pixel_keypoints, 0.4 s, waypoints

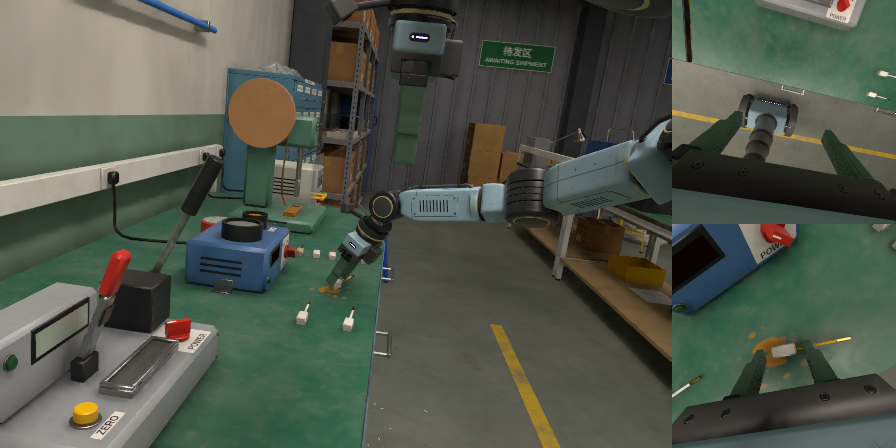R 7 119 1256, -51 76 39, 47 -13 87, 52. L 73 -81 587, -10 97 21, 11 -20 97, 110. Camera 408, 10 -97 -21

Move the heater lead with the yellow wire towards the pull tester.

R529521502494585502508574502 L582211500
